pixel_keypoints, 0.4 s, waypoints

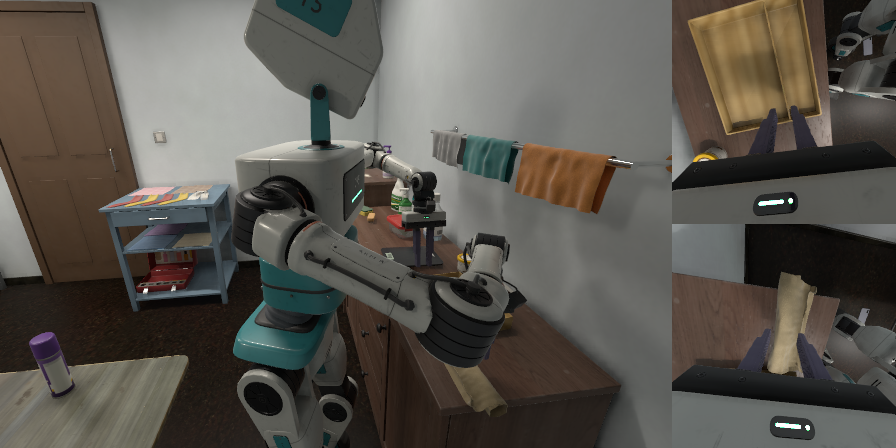R 309 294 720, 1 94 34, -99 6 -11, 49. L 282 124 1024, 4 98 18, -99 6 -11, 26. Base. Camera 588, -2 -94 -35

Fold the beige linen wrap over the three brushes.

R639647522644710520620714521 L586501500 B500500500
